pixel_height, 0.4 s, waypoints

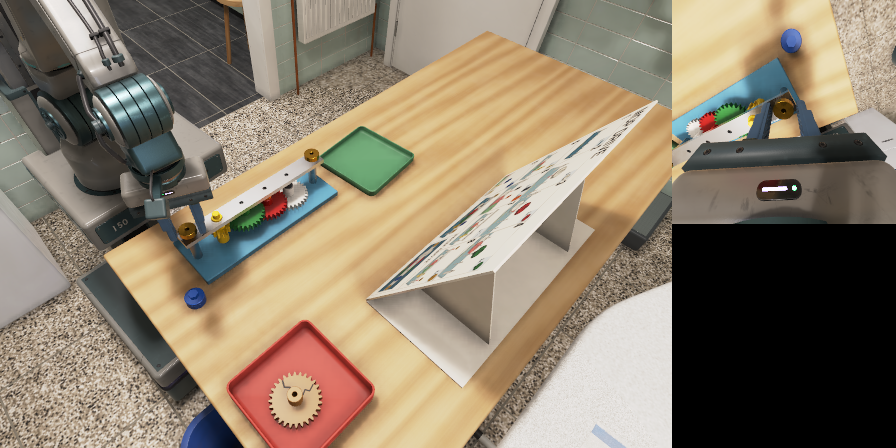R -229 529 413, 1 100 0, -94 1 -35, 34. Base. Camera 617, 1 78 63, 100 -1 0

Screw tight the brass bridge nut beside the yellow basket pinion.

R186227089500500500466 B500500500
